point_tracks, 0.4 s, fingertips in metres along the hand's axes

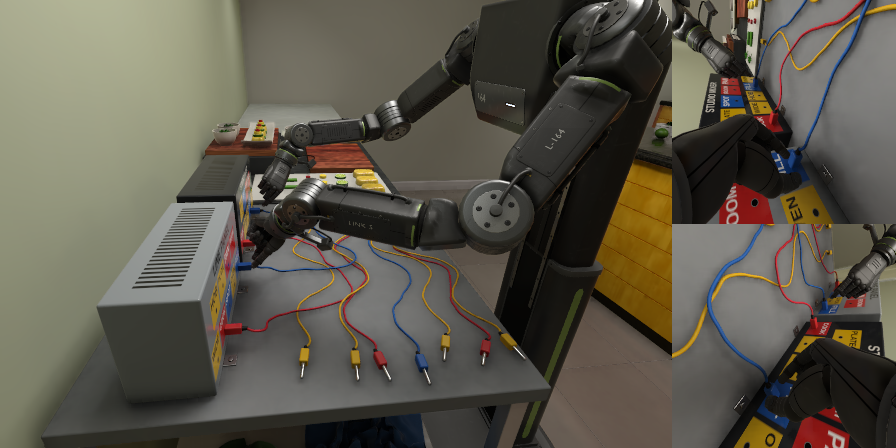R -199 -68 1030, -60 63 48, 2 62 -79, 11, tips 15 23 105, 13 55 105, 6 36 56, -8 35 49, -19 34 44. L -164 72 745, -61 77 18, 19 36 -91, 11, tips 13 -23 104, 13 -56 106, 6 -36 58, -9 -34 51, -18 -33 47. Base. Camera 460, 2 -90 -44
0: (287.7, 169.2, 0.972)
1: (265.6, 196.0, 1.042)
2: (264.1, 202.1, 1.018)
3 thumb: (0.015, 0.023, 0.105)
4 index: (0.013, 0.055, 0.105)
5 middle: (0.006, 0.036, 0.056)
6 ring: (-0.008, 0.035, 0.049)
7 little: (-0.019, 0.034, 0.044)
10: (289.3, 212.6, 0.724)
11: (254.9, 261.4, 0.731)
12: (255.1, 254.6, 0.759)
13 thumb: (0.013, -0.023, 0.104)
14 index: (0.013, -0.056, 0.106)
15 middle: (0.006, -0.036, 0.058)
16 ring: (-0.009, -0.034, 0.051)
17 little: (-0.018, -0.033, 0.047)
base: (0.000, 0.000, 0.000)

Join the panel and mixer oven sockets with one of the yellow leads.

0: (292.3, 169.4, 0.972)
1: (274.4, 194.7, 1.056)
2: (269.5, 199.6, 1.032)
3 thumb: (0.013, 0.023, 0.105)
4 index: (0.012, 0.055, 0.105)
5 middle: (0.006, 0.036, 0.060)
6 ring: (-0.008, 0.033, 0.054)
7 little: (-0.018, 0.033, 0.048)
10: (298.8, 220.5, 0.692)
11: (266.9, 275.6, 0.690)
12: (262.1, 267.5, 0.715)
14 index: (0.012, -0.057, 0.106)
15 middle: (0.006, -0.036, 0.062)
16 ring: (-0.009, -0.032, 0.054)
17 little: (-0.018, -0.032, 0.049)
